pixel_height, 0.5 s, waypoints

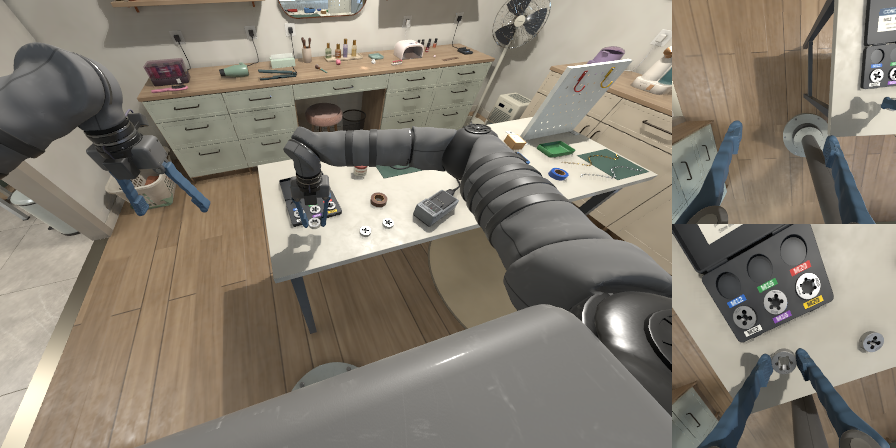R -68 538 446, 0 100 -1, 100 0 8, 37. L -371 373 352, 0 100 0, 100 0 8, 124. Camera 601, 0 78 63, 100 0 0

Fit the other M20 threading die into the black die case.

R322192059501500500491 L172205228
